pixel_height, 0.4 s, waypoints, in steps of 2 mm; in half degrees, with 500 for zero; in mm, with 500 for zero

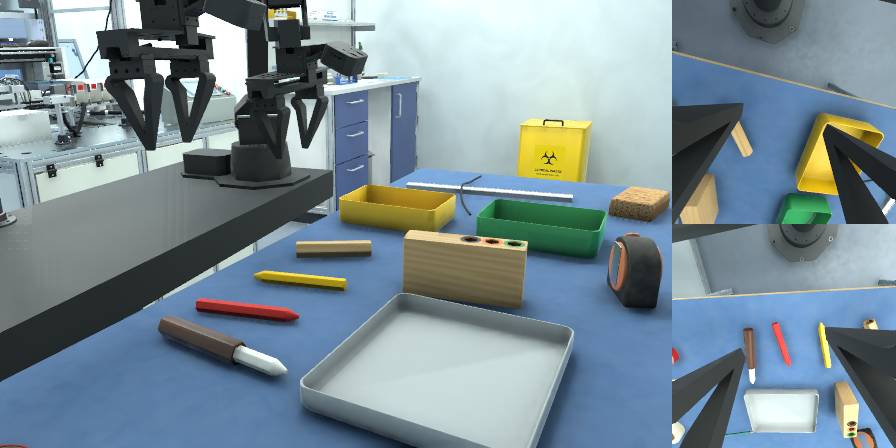R -176 90 616, 3 100 -6, 31 4 95, 66. L -62 139 826, 3 100 5, 49 -6 87, 66. Camera 1123, -1 30 95, 100 2 0

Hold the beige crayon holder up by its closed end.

R170134517 L304150489501556502497
